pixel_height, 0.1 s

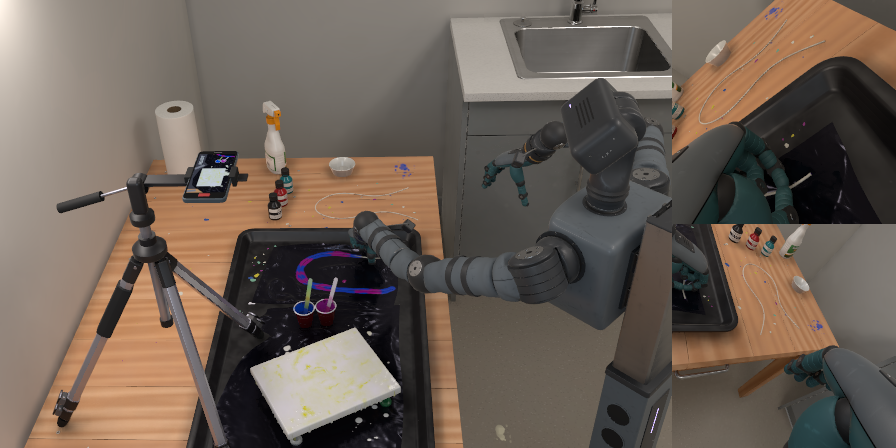R 370 1080 1582, 0 100 0, -67 0 74, 96, tips 15 -12 123, 21 106 124, 4 106 125, -13 107 122, -28 104 102. L 38 1275 1578, 0 100 1, 2 1 -100, 0, tips 18 -39 106, 19 -51 107, 6 -44 64, -10 -41 57, -22 -41 52. Camera 1273, -3 59 81, 100 4 0

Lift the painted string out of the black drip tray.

R504191194500500500500 L371260000499500500500t501492496i501506497m500499498r500499499l500500500
